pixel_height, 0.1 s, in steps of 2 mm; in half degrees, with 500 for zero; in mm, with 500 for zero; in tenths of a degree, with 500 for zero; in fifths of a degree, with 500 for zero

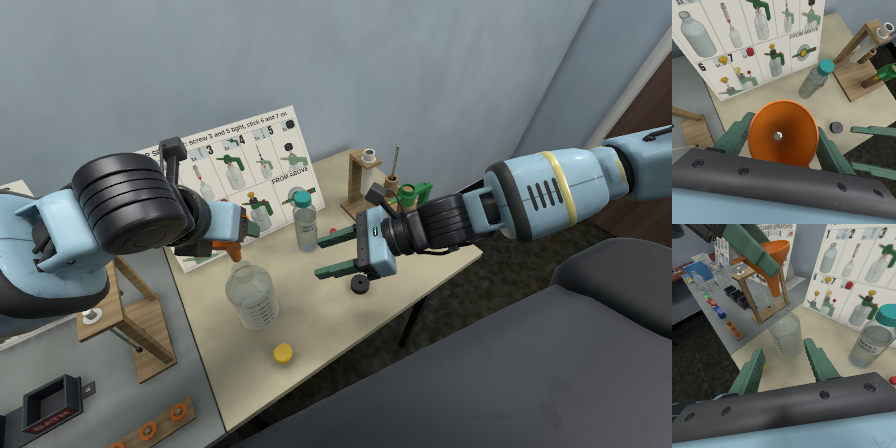R -21 416 303, -88 47 3, 2 -2 100, 55. L -176 352 311, 4 82 58, 100 0 -6, 79. Base. Head -24 47. Camera 1385, 0 74 68, 100 0 0

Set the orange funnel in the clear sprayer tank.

R323256485499500500500 L228233511500500500496 E500500
